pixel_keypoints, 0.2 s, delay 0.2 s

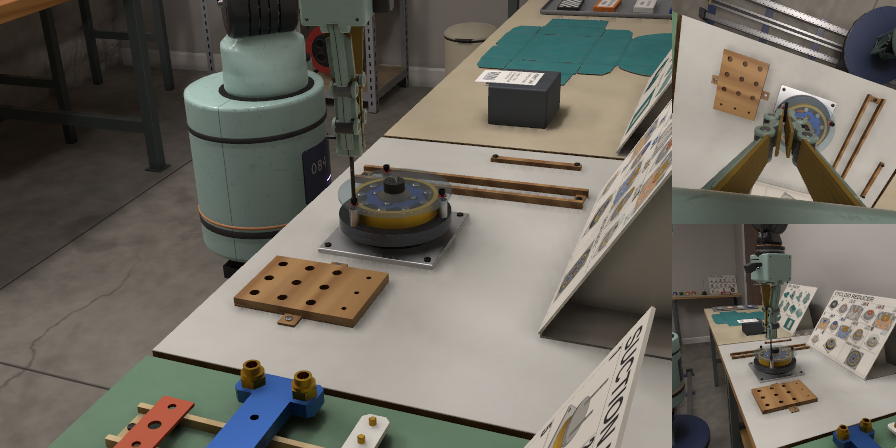R 19 -114 1211, 6 90 44, 25 -44 87, 4. Base. Camera 1413, -6 -90 -43

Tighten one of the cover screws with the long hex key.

R509239501507374505519369496 B500500500
